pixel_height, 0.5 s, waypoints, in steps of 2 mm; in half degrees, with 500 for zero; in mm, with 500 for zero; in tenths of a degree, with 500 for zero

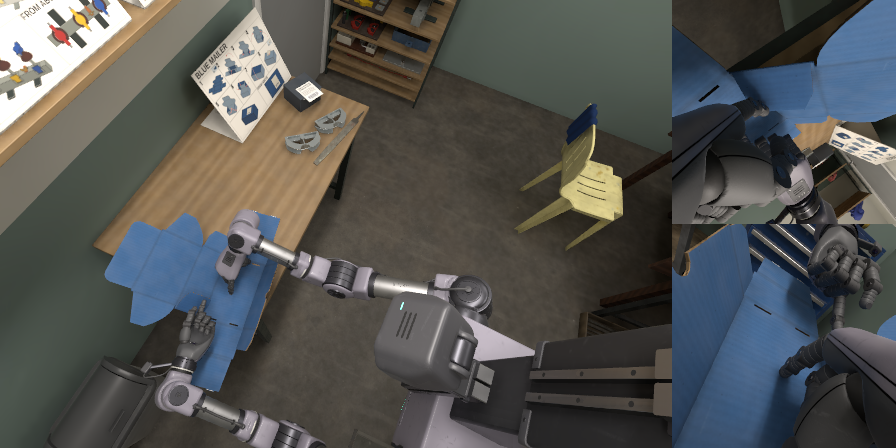R -210 1106 309, -1 100 -2, -47 -2 -88, 69, tips 15 -12 123, 25 100 126, 5 44 74, -11 40 66, -27 38 60. L -287 989 186, 19 -51 84, -8 -86 -50, 0, tips 33 -78 96, 30 -141 99, 5 -40 64, -11 -38 58, -27 -36 55. Base. Camera 1940, 9 90 42, 99 -10 0

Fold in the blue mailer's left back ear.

R238277413500500500485t499505501i499490502m500500500r500500500l500500499 L191329489501500500500i500497497m500500500r500500500l500500500 B500500500
